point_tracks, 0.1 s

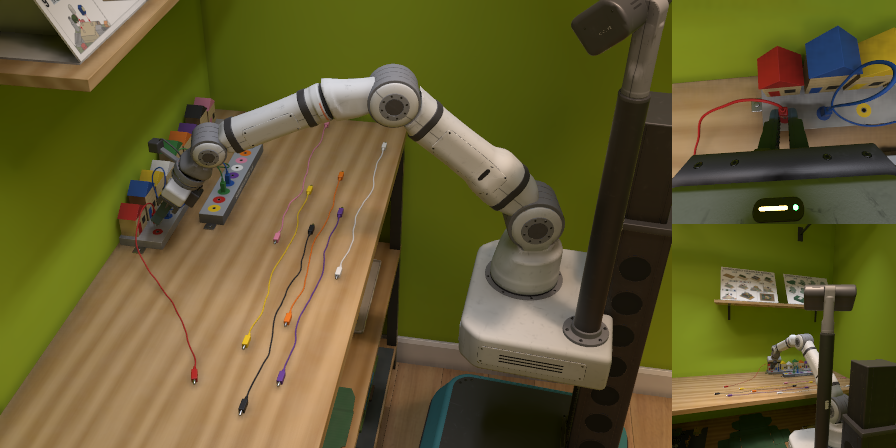R -372 -17 1812, -55 61 57, 20 -56 80, 10. Base. Camera 1080, -1 -82 -57
0: (184.1, 178.3, 1.744)
1: (155.7, 218.9, 1.800)
2: (160.8, 211.0, 1.824)
base: (0.000, 0.000, 0.000)

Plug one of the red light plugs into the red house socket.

0: (184.2, 179.6, 1.746)
1: (156.6, 218.9, 1.805)
2: (160.1, 213.6, 1.822)
